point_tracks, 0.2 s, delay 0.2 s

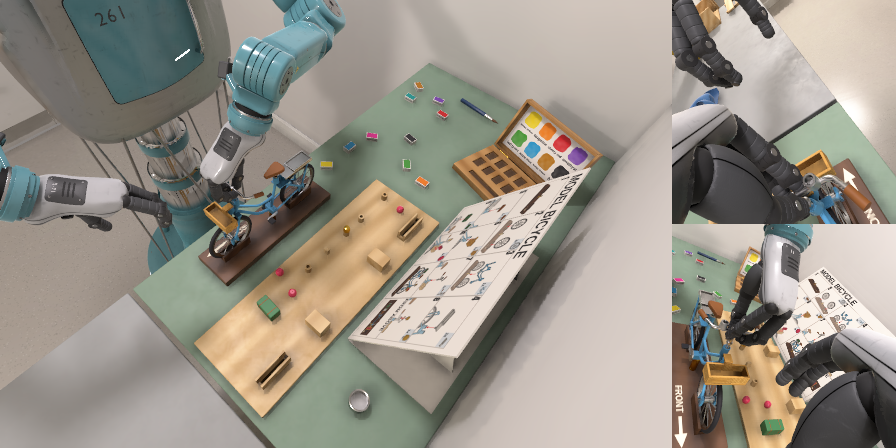R -301 -5 588, 9 38 92, 99 -14 -4, 74, tips 15 2 124, 24 91 126, 7 91 125. L -181 -62 685, -5 42 91, 57 -73 37, 0, tips 15 -37 124, 24 -50 126, 7 -52 126. Base. Camera 735, 5 -55 -84
0: (77.1, 181.3, 0.478)
1: (102.2, 224.2, 0.590)
2: (163.5, 215.3, 0.586)
3: (0.015, 0.002, 0.124)
4: (0.024, 0.091, 0.126)
5: (0.007, 0.091, 0.125)
10: (215.6, 145.9, 0.576)
11: (234.6, 183.1, 0.689)
12: (226.9, 191.1, 0.681)
13: (0.015, -0.037, 0.124)
14: (0.024, -0.050, 0.126)
15: (0.007, -0.052, 0.126)
base: (0.000, 0.000, 0.000)

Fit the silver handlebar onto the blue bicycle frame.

0: (76.9, 181.5, 0.478)
1: (101.9, 224.4, 0.590)
2: (163.5, 215.4, 0.586)
10: (217.1, 151.5, 0.585)
11: (235.6, 187.2, 0.697)
12: (227.9, 195.4, 0.690)
13: (0.019, -0.052, 0.119)
14: (0.022, -0.043, 0.122)
15: (0.006, -0.046, 0.123)
